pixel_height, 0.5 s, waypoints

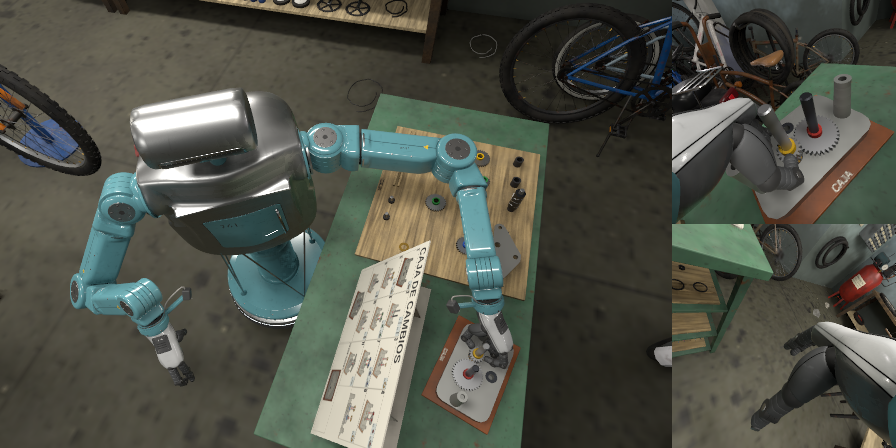R -435 1009 209, -3 100 9, 26 10 -96, 96, tips 15 -12 123, 21 106 124, 4 106 125. L 276 973 196, -27 94 -22, -69 -3 72, 17, tips 18 -25 107, 17 -68 108, 6 -45 63. Base. Camera 1026, -5 87 49, 100 6 0

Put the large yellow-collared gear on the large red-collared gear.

R185354017500500500500 L481350089500500500499t499499499i500500500m500501510 B500500500
